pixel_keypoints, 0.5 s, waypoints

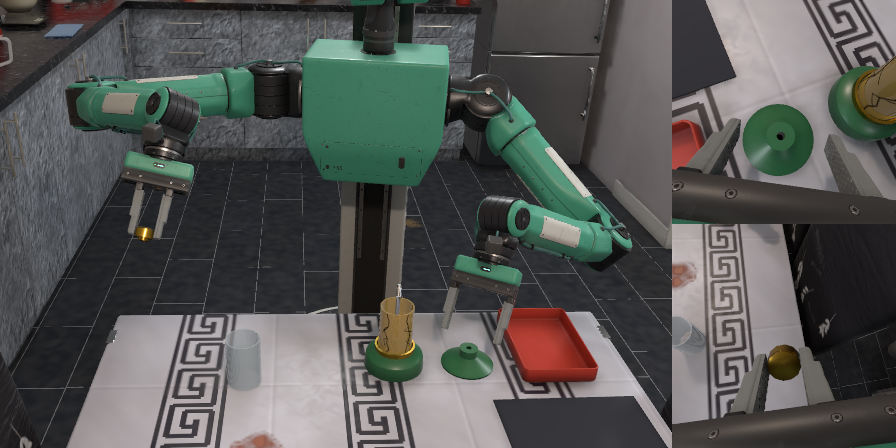R -317 10 1188, -18 97 -18, -97 -21 -16, 30. L 237 185 1248, -29 95 -10, -88 -23 42, 84. Base. Camera 779, 2 -90 -44

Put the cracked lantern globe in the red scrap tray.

R326405500316509498304505502 L626497481577582485632609480 B500500500
